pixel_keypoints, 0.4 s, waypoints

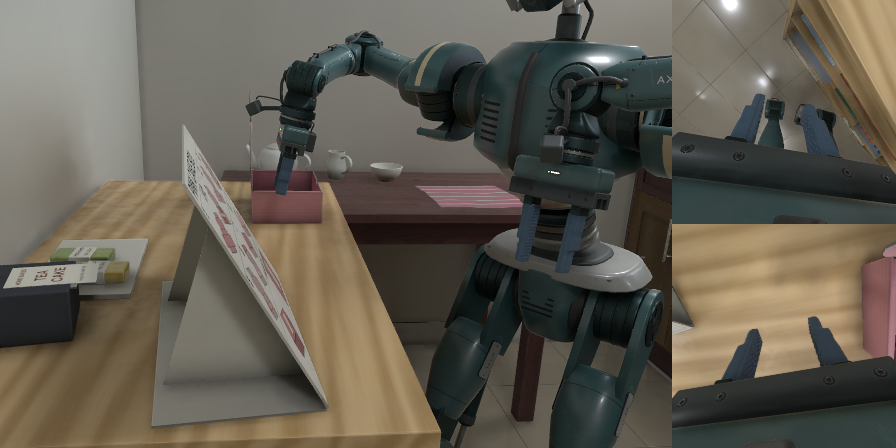R -109 -78 1258, -25 94 25, -14 -29 95, 55. L 261 42 804, -18 97 14, -70 -23 68, 44. Base. Camera 405, 3 -96 -28

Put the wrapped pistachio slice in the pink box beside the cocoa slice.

R389362449367461443370445451 L726409500682539500729560500 B500500500
